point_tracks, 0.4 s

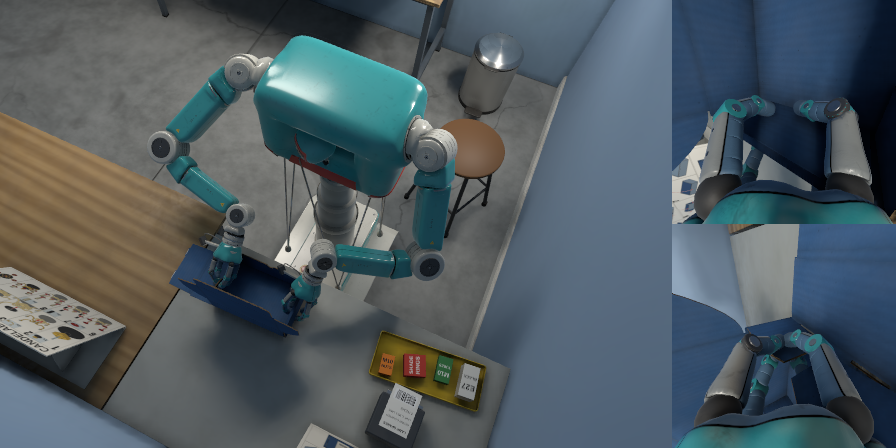R -341 176 1449, -32 94 11, 78 19 60, 0, tips 0 -6 122, 7 0 122, 0 8 122, -7 0 122. L -119 251 1434, -40 78 49, -41 -62 66, 34, tips 0 23 121, 22 0 120, 0 -25 121, -25 0 121. Base. Camera 1435, 2 -44 -90
0: (230.3, 244.9, 1.436)
1: (215.0, 283.1, 1.443)
2: (221.3, 283.9, 1.455)
3: (0.000, -0.006, 0.122)
4: (0.007, 0.000, 0.122)
5: (0.000, 0.008, 0.122)
6: (-0.007, 0.000, 0.122)
10: (309.4, 279.8, 1.376)
11: (290.6, 303.0, 1.452)
12: (297.4, 316.9, 1.416)
13: (0.000, 0.023, 0.121)
14: (0.022, 0.000, 0.120)
15: (0.000, -0.025, 0.121)
16: (-0.025, 0.000, 0.121)
base: (0.000, 0.000, 0.000)

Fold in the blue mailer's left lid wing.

0: (230.7, 247.3, 1.455)
1: (214.8, 284.9, 1.459)
2: (221.0, 285.8, 1.471)
3: (0.000, 0.023, 0.096)
4: (-0.030, -0.001, 0.082)
5: (0.000, -0.030, 0.082)
6: (0.032, 0.000, 0.081)
10: (312.4, 269.6, 1.312)
11: (288.5, 285.8, 1.407)
12: (302.0, 315.6, 1.337)
13: (0.000, 0.051, 0.123)
14: (0.051, 0.000, 0.123)
15: (0.000, -0.052, 0.123)
16: (-0.052, 0.000, 0.123)
